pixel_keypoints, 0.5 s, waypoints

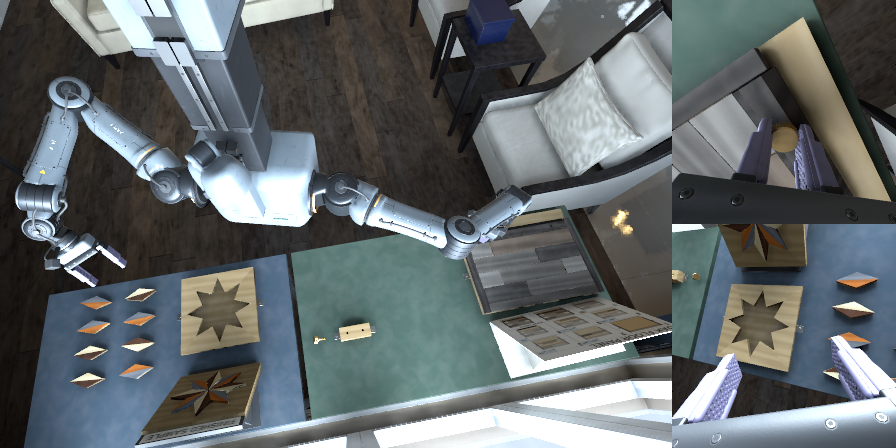R -682 143 1046, 45 69 57, -84 54 2, 94. L 570 46 1355, 3 41 91, 53 -78 33, 26. Base. Camera 1331, -4 -41 -91

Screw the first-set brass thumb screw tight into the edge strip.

R237531500 L657496500649507501643524498 B500500500
